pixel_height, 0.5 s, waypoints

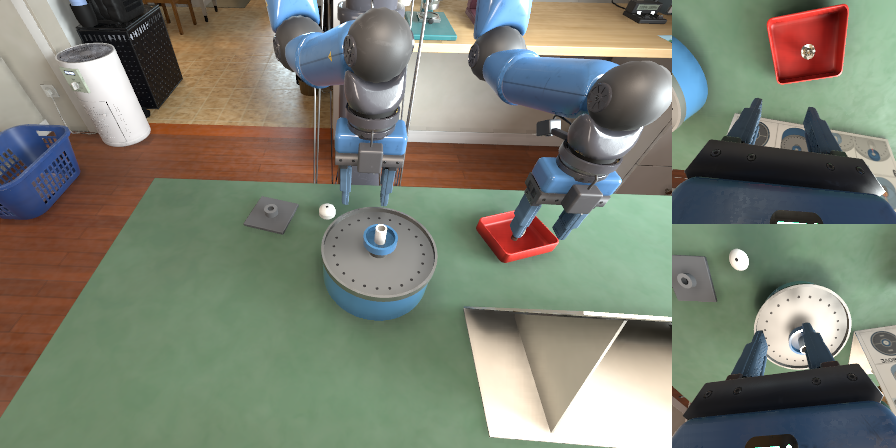R 49 366 405, 0 100 0, 100 0 -6, 51. L 334 405 369, -1 100 0, 100 1 -6, 60. Base. Camera 524, 0 73 68, 100 -1 0

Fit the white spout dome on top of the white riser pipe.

R330177110501500500499 L539227119 B500500500
